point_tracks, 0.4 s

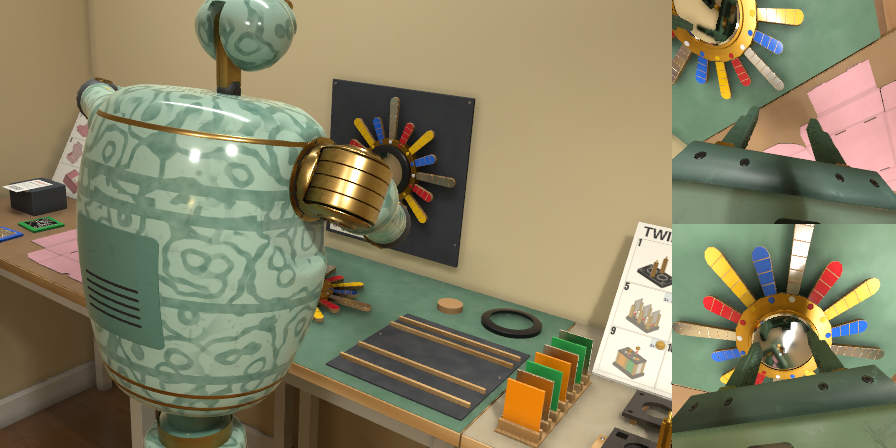R -66 112 1623, -5 95 32, -7 31 -95, 63. L -241 1 1683, -5 95 32, -99 0 -17, 67. Base. Camera 667, 5 -95 -31
0: (307.4, 222.2, 1.584)
1: (307.6, 266.3, 1.662)
2: (303.5, 280.4, 1.583)
10: (230.9, 173.1, 1.644)
11: (211.5, 223.4, 1.675)
12: (249.7, 223.2, 1.690)
base: (0.000, 0.000, 0.000)

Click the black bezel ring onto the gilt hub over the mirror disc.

0: (349.1, 225.1, 1.565)
1: (347.3, 269.7, 1.642)
2: (345.1, 284.1, 1.563)
10: (231.3, 173.1, 1.644)
11: (211.8, 223.4, 1.675)
12: (250.0, 223.3, 1.690)
